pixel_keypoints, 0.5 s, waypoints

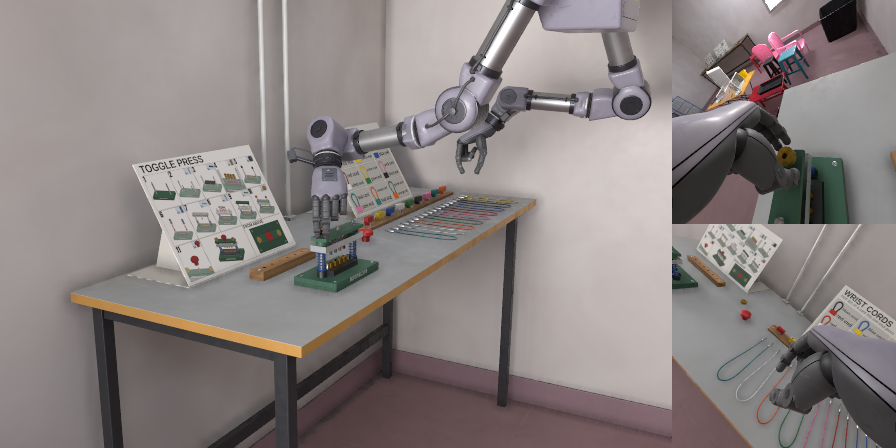R 383 -157 2040, -3 99 10, -97 -5 24, 13, tips 15 27 125, 22 67 126, 5 43 74, -11 40 66, -27 38 59. L -33 12 1561, 0 97 24, -4 -24 97, 35, tips 15 -22 124, 23 -72 125, 5 -72 125, -11 -40 66, -27 -38 60. Base. Camera 496, 0 -97 -23

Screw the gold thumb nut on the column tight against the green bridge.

R634354500636417500628417499t500500500i500500500m500500500r500500500l500500500 L484425500476502496494509503t500500500i500501500m500500500r500500500l500500500
